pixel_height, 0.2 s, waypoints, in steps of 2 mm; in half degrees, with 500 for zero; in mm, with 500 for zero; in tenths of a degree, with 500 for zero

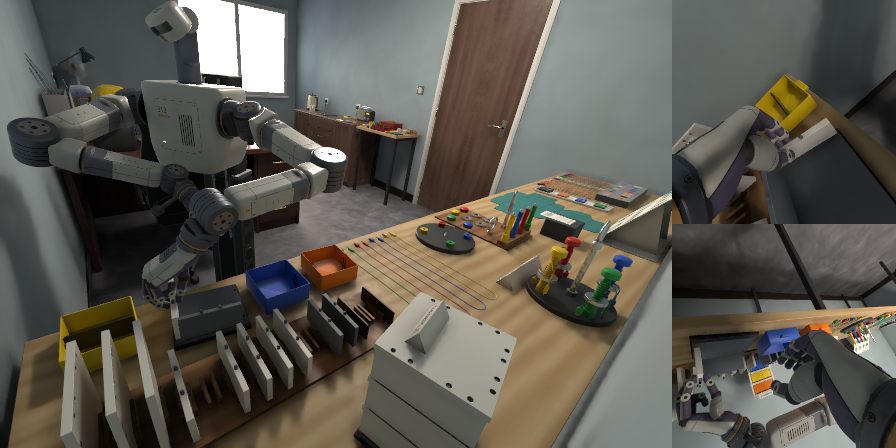R -315 404 727, 46 -1 -89, 63 71 32, 27, tips 15 26 125, 21 67 125, 4 68 125, -12 69 122, -28 71 109. L -311 453 503, 2 100 2, 89 -3 45, 6, tips 15 -37 125, 21 -58 126, 4 -58 126, -10 -40 66, -21 -39 59. Base. Camera 1314, 4 44 90, 100 -8 0

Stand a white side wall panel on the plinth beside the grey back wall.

R207229455500500500499t500500500i500500500m500500499r500500500l500500500 L172300427500500500494t501492498i499505498m500503499r500500500l500500500 B500500500
